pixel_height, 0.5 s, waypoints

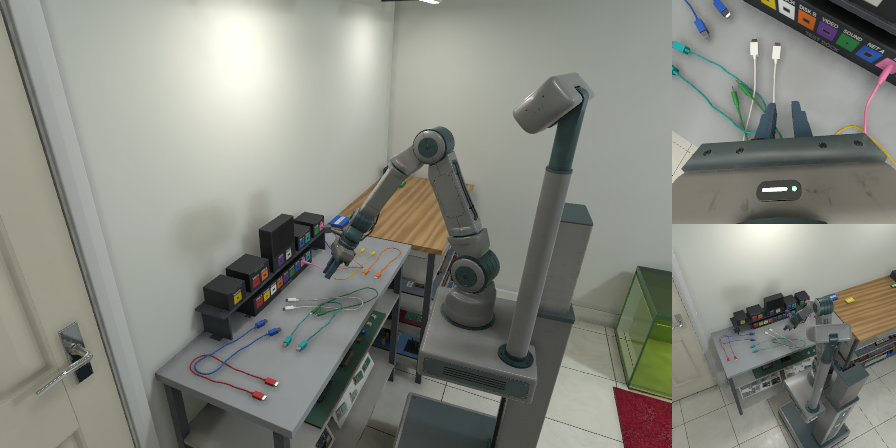R -31 752 1223, -52 85 -10, -18 0 98, 21. Base. Camera 848, 0 42 91, 100 0 0

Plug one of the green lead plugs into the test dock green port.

R323298058501481497500 B500500500
